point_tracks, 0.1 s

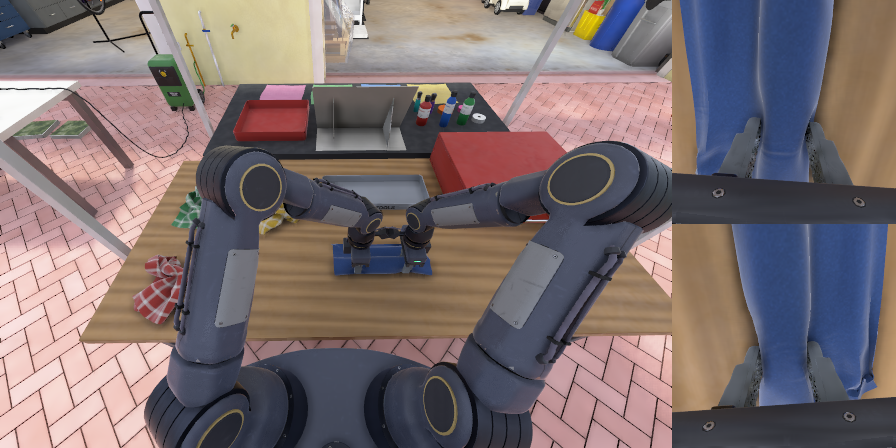R 210 119 757, 0 63 78, 0 -78 63, 37. L 65 119 755, 0 62 78, 1 78 -62, 39. Base. Head 0 52. Camera 693, 0 -62 -78
0: (413.5, 239.4, 0.663)
1: (405.4, 270.4, 0.739)
2: (402.1, 253.9, 0.774)
10: (359.2, 239.4, 0.661)
11: (356.9, 270.7, 0.737)
12: (355.8, 253.6, 0.773)
base: (0.000, 0.000, 0.000)
head: (-0.001, 0.900)

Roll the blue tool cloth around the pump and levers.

0: (413.5, 239.4, 0.663)
1: (405.1, 269.2, 0.741)
2: (402.3, 255.1, 0.772)
10: (359.1, 239.6, 0.662)
11: (356.7, 269.6, 0.740)
12: (355.7, 254.9, 0.771)
